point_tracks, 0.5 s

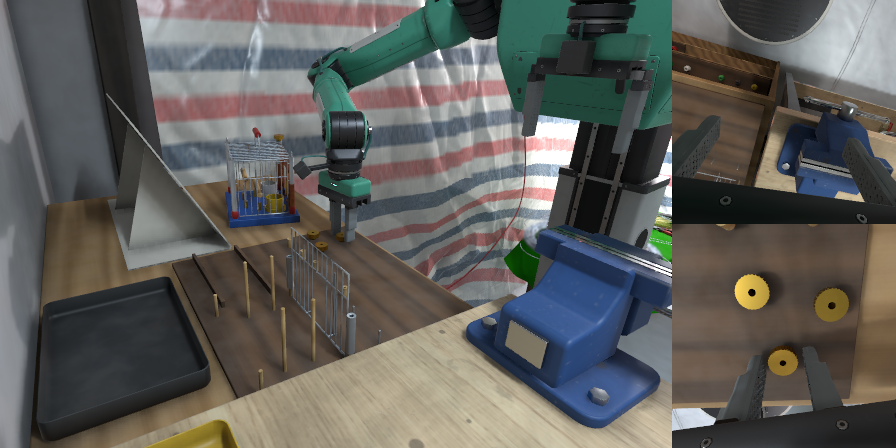R 14 17 889, -2 92 38, -62 -31 72, 34. L 310 -118 567, -2 92 39, 59 32 -74, 110. Base. Camera 387, 2 -92 -39
0: (343.0, 174.9, 0.843)
1: (350.0, 235.4, 0.870)
2: (333.5, 227.0, 0.908)
10: (593.9, 34.0, 0.520)
11: (624.8, 142.7, 0.519)
12: (525.6, 125.9, 0.615)
base: (0.000, 0.000, 0.000)

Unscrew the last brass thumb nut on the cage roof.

0: (337.5, 133.9, 0.833)
1: (338.2, 197.2, 0.854)
2: (334.9, 188.7, 0.904)
10: (594.0, 33.9, 0.520)
11: (624.9, 142.7, 0.518)
12: (525.7, 125.8, 0.615)
